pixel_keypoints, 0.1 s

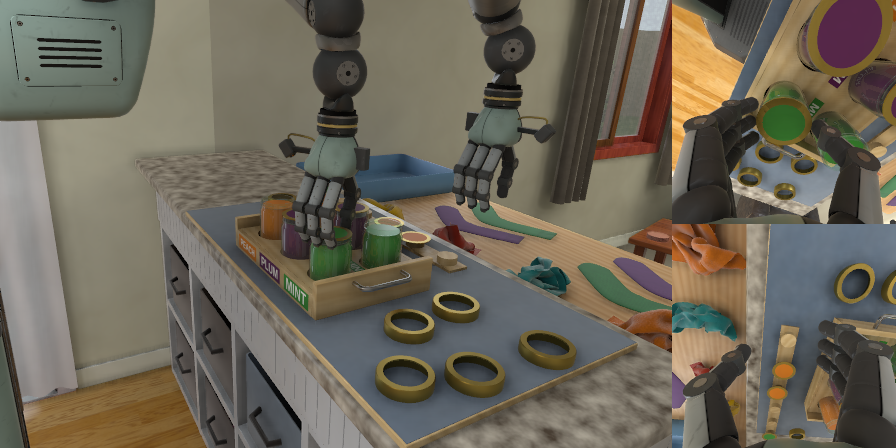R 261 -52 874, -4 94 33, -73 20 -66, 79, tips 0 -49 145, 23 47 147, 0 48 147, -23 47 147. L -6 7 793, -5 95 32, 52 -25 82, 64, tips 0 41 145, 23 -37 147, 0 -40 147, -23 -37 147. Camera 399, 4 -94 -34

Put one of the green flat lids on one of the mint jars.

R660348500666447502634461498t500499500i500500500m500500500r500500500 L499378496510483498480504493t500502500i500498500m500498500r500498500
